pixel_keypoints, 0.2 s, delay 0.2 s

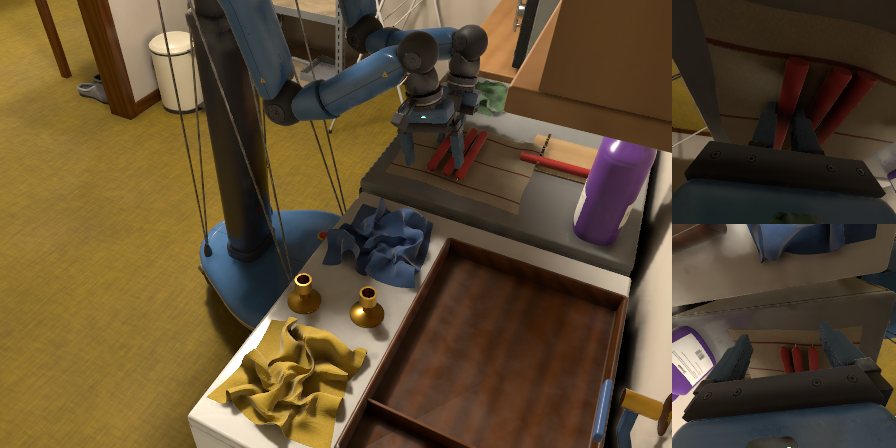R 199 -133 1139, 23 80 56, -86 -11 50, 94. L 269 -204 1336, -12 87 47, 89 31 -35, 24. Base. Camera 1610, 0 -74 -67

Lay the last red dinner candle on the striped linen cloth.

R588321500 L622293497 B500500500
